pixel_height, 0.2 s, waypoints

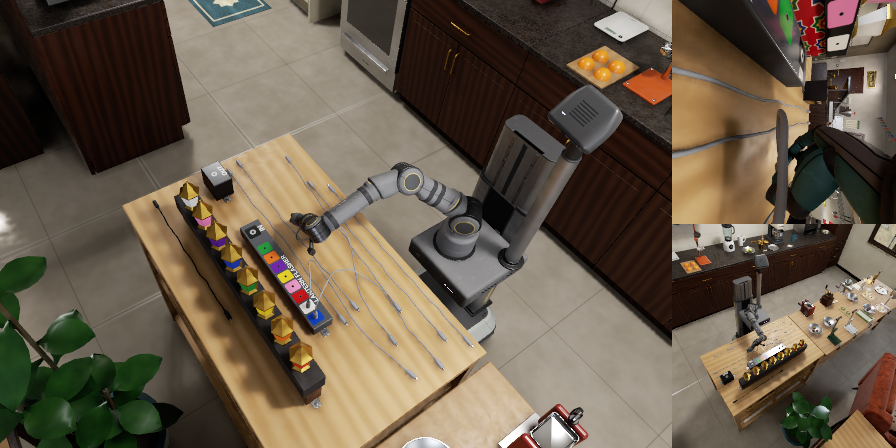R -26 1411 1065, 30 77 56, -88 0 48, 3, tips 15 27 90, 16 48 92, 6 37 53. Base. Camera 1444, 4 80 60, 100 -5 0

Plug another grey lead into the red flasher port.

R305214083499494521497t500504498i500496498m500500500 B500500500
